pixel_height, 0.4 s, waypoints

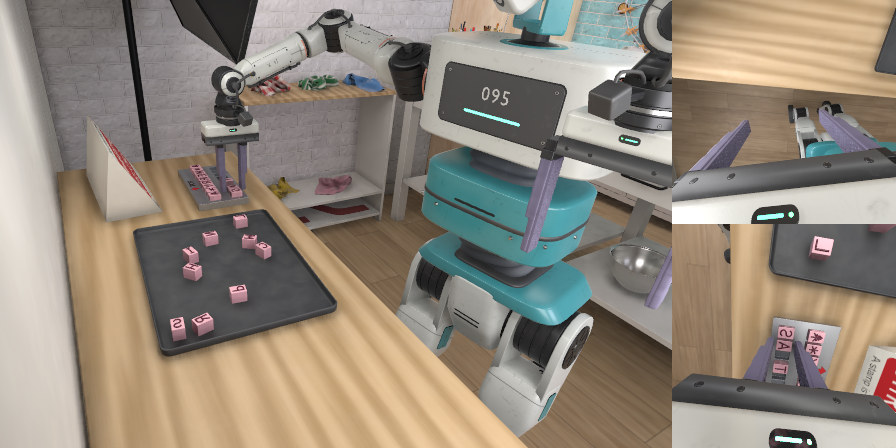R -234 494 1092, 0 100 0, -88 0 -47, 38. L 304 275 443, 0 100 0, -68 0 73, 128. Base. Camera 530, 3 48 88, 100 -6 0

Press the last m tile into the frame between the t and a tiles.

R231176060500501499500 L587264255500500500500 B499500500
